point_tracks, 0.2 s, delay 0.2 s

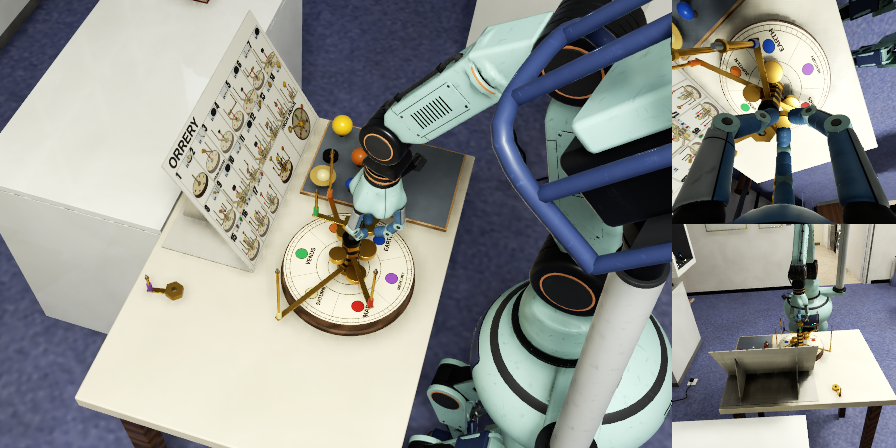R 59 7 1326, -8 56 82, 19 82 -54, 12, tips 0 -15 144, 12 7 144, -12 7 144. Base. Camera 1265, 4 -57 -82
0: (378.5, 185.0, 1.227)
1: (367.4, 219.1, 1.335)
2: (371.4, 234.6, 1.318)
3: (0.000, -0.015, 0.144)
4: (0.012, 0.007, 0.144)
5: (-0.012, 0.007, 0.144)
base: (0.000, 0.000, 0.000)

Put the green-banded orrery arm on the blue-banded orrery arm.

0: (378.0, 187.8, 1.234)
1: (366.1, 218.5, 1.345)
2: (371.6, 239.9, 1.321)
3: (0.000, 0.013, 0.125)
4: (-0.021, -0.012, 0.115)
5: (0.021, -0.013, 0.114)
